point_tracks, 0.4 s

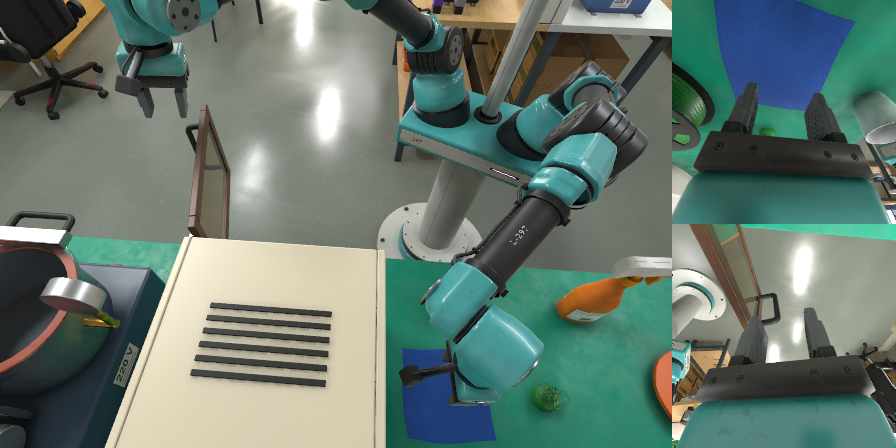R -305 -211 638, -12 64 76, -98 6 -20, 47. L 208 267 612, -1 57 82, 4 -82 57, 59. Camera 1587, 0 -56 -83
0: (145.9, 36.0, 0.547)
1: (184.7, 105.7, 0.644)
2: (144.8, 105.5, 0.631)
10: (479.5, 360.5, 0.513)
11: (452.4, 354.1, 0.634)
12: (459.5, 403.2, 0.590)

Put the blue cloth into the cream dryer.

0: (146.2, 35.8, 0.547)
1: (184.9, 105.6, 0.645)
2: (145.0, 105.3, 0.631)
10: (475.3, 365.1, 0.528)
11: (449.5, 358.1, 0.649)
12: (456.3, 406.3, 0.604)
